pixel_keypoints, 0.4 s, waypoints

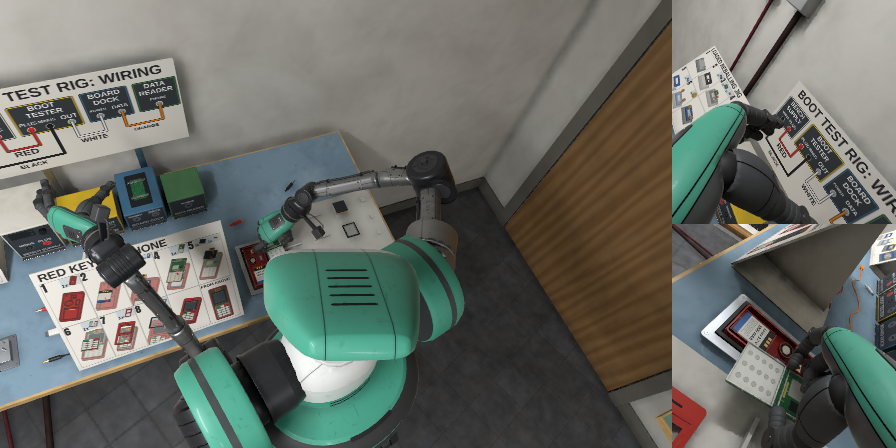R -177 68 1440, -10 49 86, -88 36 -31, 27, tips 17 18 107, 16 76 108, 7 44 63, -10 41 56, -21 41 51. L -502 -73 983, -15 -70 70, 98 -2 19, 96, tips 15 12 123, 21 -106 124, 4 -106 125, -13 -107 122, -28 -104 102. Base. Camera 1326, 11 -50 -86

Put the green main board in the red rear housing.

R421525486428553485417558488t500506498i501492498m500500500r500502499l500500500 L229508500 B500500500
